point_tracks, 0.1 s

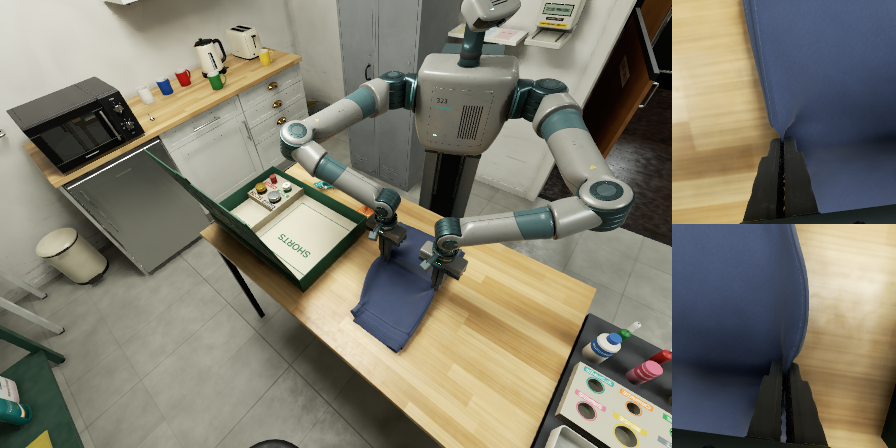R 176 112 1121, 10 67 74, -75 -44 50, 5. L 326 198 1021, 11 67 74, -75 -44 50, 3. Base. Camera 978, -11 -67 -74
0: (385.1, 232.7, 1.032)
1: (387.4, 256.1, 1.115)
2: (381.5, 252.6, 1.127)
10: (440.5, 262.9, 0.932)
11: (432.2, 282.3, 1.026)
12: (438.5, 286.0, 1.015)
base: (0.000, 0.000, 0.000)

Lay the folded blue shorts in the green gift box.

0: (385.1, 231.3, 1.027)
1: (387.1, 254.8, 1.110)
2: (381.8, 251.6, 1.121)
10: (440.8, 261.7, 0.927)
11: (432.1, 281.1, 1.022)
12: (439.1, 285.2, 1.009)
